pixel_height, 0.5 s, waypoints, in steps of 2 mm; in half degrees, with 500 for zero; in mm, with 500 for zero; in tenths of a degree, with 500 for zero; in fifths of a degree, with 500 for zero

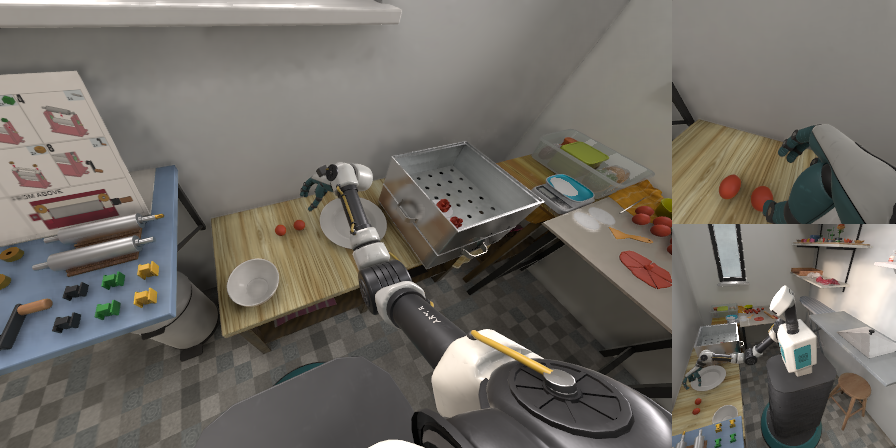R -60 575 548, -50 84 -21, -37 1 93, 57, tips 15 11 124, 24 83 125, 6 83 126, -9 40 66, -22 39 60. Base. Head -22 42. Camera 1278, 5 79 61, 100 -7 0

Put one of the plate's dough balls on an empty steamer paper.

R307205339501499500499t499500500i500500500m500500500r500500499l500500499 B500500500 E500500
